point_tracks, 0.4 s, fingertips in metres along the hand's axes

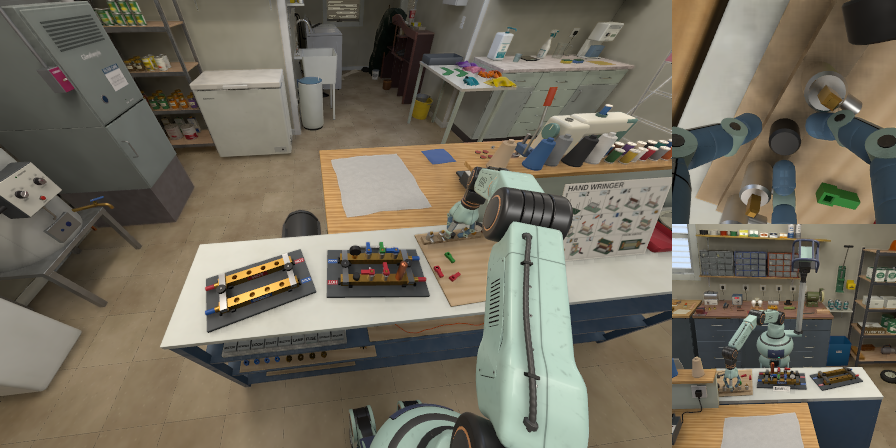R 463 34 886, 0 68 73, 13 73 -67, 37, tips 0 -26 146, 23 13 147, -23 13 147. Base. Head -6 47. Camera 715, 0 -68 -73
0: (464.9, 209.6, 0.798)
1: (448.6, 226.2, 0.905)
2: (455.5, 237.1, 0.867)
3 thumb: (0.000, -0.026, 0.146)
4 index: (0.023, 0.013, 0.147)
5 middle: (-0.023, 0.013, 0.147)
base: (0.000, 0.000, 0.000)
head: (-0.106, 0.821)

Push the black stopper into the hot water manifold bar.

0: (464.7, 210.3, 0.799)
1: (448.4, 226.8, 0.906)
2: (455.4, 237.7, 0.868)
head: (-0.108, 0.821)
